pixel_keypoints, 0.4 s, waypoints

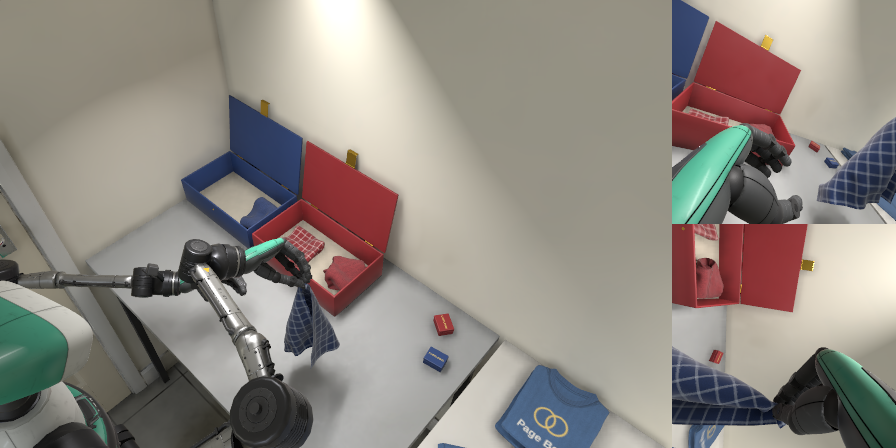R -71 114 1054, 79 58 19, 35 -69 63, 0, tips 13 40 125, 17 52 126, 4 48 126, -12 47 122, -27 49 109. L -247 178 1268, 80 60 -9, -57 69 -44, 36, tips 15 -21 124, 21 -72 126, 4 -73 125, -13 -73 122, -28 -75 109. Base. Camera 1205, -1 -69 -73

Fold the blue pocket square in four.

R419531519466583505470572505t505526489i502484494m501493497r500501500l500500500 L368568500397623487414595494t500500500i500500500m500500500r500500500l500500500 B500500500
